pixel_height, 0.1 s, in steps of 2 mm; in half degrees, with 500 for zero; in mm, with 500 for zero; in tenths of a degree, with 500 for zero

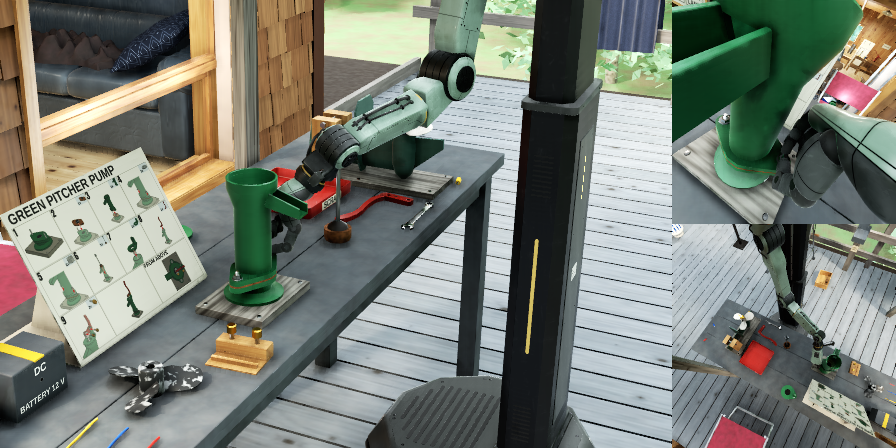R -130 904 2017, -7 97 -24, -96 0 28, 0, tips 22 41 128, 25 68 130, 8 53 81, -14 50 72. Base. Camera 1761, 0 38 92, 100 -1 0

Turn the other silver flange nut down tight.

R267257424501515500501t502510496i501491496m500500499r500501499 B500500500
